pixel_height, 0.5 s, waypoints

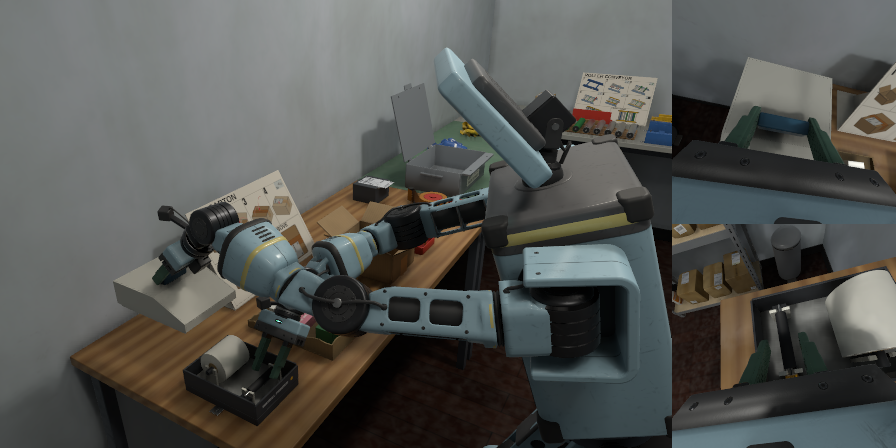R -163 790 928, -36 74 -57, -85 -1 53, 40. L -359 575 992, -60 71 37, 53 0 85, 64. Base. Camera 859, 0 43 90, 100 1 0

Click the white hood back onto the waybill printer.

R282330144500499500509 L186274279500500500490 B500500500
